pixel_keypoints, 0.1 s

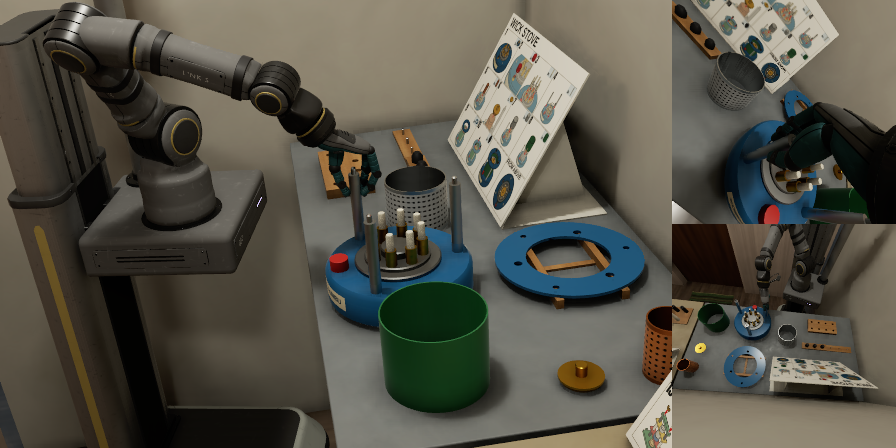R 32 -57 1363, 10 88 47, 98 -17 10, 13, tips 12 24 105, 21 48 106, 6 50 106. Base. Camera 734, -10 -88 -46

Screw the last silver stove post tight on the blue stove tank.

R511340500512447501524444500t502519494i498493496m499494496 B500500500
